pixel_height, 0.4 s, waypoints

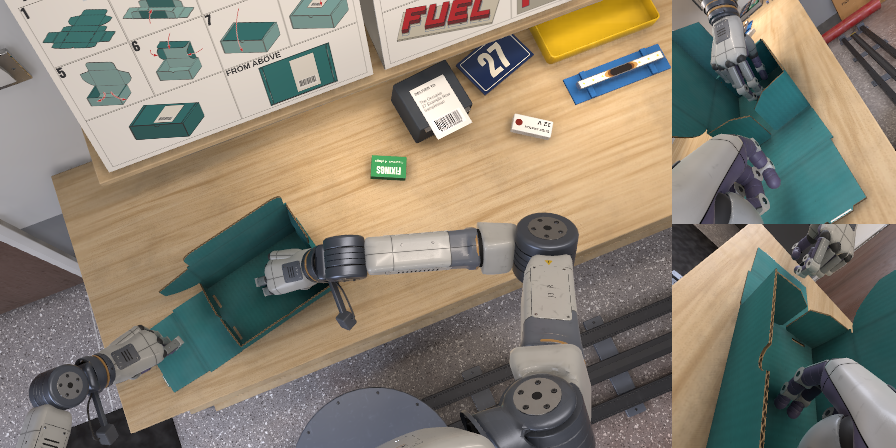R -105 1309 214, -4 98 17, -98 0 -21, 49, tips 16 14 124, 24 79 125, 6 79 125, -10 40 66, -21 39 59. L -342 1306 68, 9 99 6, -82 11 -56, 23, tips 16 -21 106, 16 -73 107, 6 -44 74, -10 -40 66, -21 -39 59. Base. Camera 1332, -1 97 24, 100 1 0

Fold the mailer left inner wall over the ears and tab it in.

R289279022500500500501t500499500i500500500m500500500r500500500l500500500 L161357017500500500502t500501500i500499500m499500501r500500500l500500500 B500500500
